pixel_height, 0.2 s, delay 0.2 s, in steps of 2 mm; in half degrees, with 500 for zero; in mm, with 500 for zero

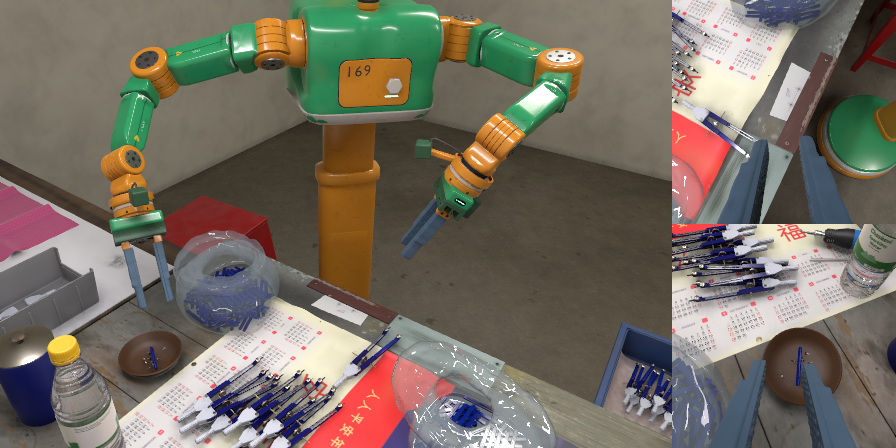R -285 566 668, 28 76 -59, -90 -1 -44, 30. L 128 500 732, -50 87 4, 7 -1 100, 25. Camera 1412, 1 53 85, 100 -1 0

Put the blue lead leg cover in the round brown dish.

R158283434500499499500 L408244456500500500500
